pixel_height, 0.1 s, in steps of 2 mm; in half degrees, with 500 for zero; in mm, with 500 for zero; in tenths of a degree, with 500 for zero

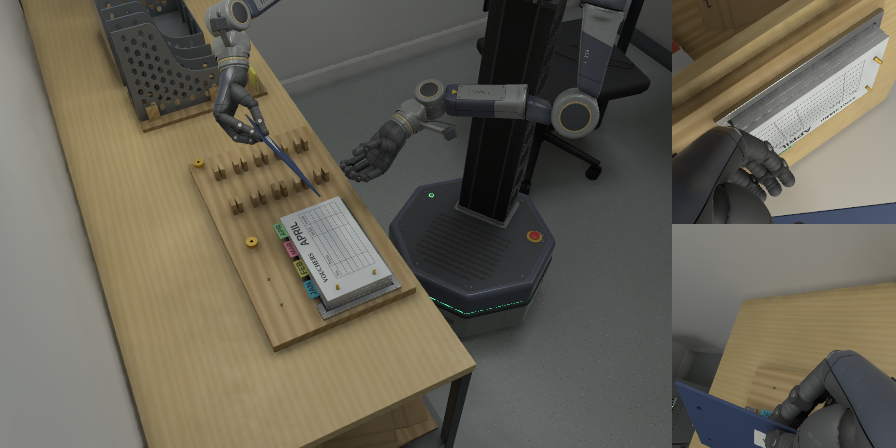R -173 794 924, 68 44 -58, -73 45 -52, 0, tips 15 38 124, 21 50 125, 5 51 123, -12 50 121, -27 50 109. L 8 923 976, -73 -36 -58, 24 -93 28, 31, tips 15 -24 125, 21 -70 125, 4 -70 125, -13 -71 122, -27 -72 109. Base. Camera 1843, -3 75 66, 100 3 0

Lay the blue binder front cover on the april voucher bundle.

R267134529496499483500t503525489i499491496m500498499r500497499l499499500 L357162462486509509500t500500500i500500500m500500500r500500500l500500500 B500500500
